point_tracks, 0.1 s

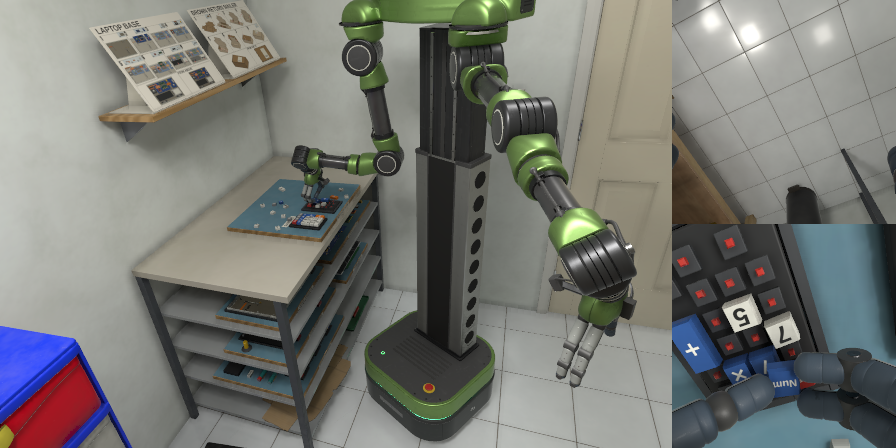R -95 -103 1911, -1 84 54, -57 44 -69, 11, tips 0 -14 129, 12 14 131, -12 14 131. L 439 219 769, 10 86 50, 77 -38 51, 126, tips 0 75 145, 12 -74 147, -12 -74 147. Base. Camera 906, -10 -86 -49
0: (312.3, 173.8, 1.846)
1: (315.0, 197.5, 1.922)
2: (310.6, 200.4, 1.900)
3: (0.000, -0.014, 0.129)
4: (0.012, 0.014, 0.131)
5: (-0.012, 0.014, 0.131)
10: (603.7, 295.7, 0.709)
11: (609.0, 328.7, 0.806)
12: (568.1, 373.3, 0.732)
13: (0.000, 0.075, 0.145)
14: (0.012, -0.074, 0.147)
15: (-0.012, -0.074, 0.147)
base: (0.000, 0.000, 0.000)

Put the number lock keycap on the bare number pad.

0: (309.3, 175.4, 1.849)
1: (313.6, 200.0, 1.917)
2: (311.7, 202.2, 1.901)
3: (0.000, -0.012, 0.128)
4: (0.012, 0.012, 0.130)
5: (-0.012, 0.011, 0.129)
10: (603.9, 295.8, 0.709)
11: (609.2, 328.8, 0.806)
12: (568.3, 373.5, 0.732)
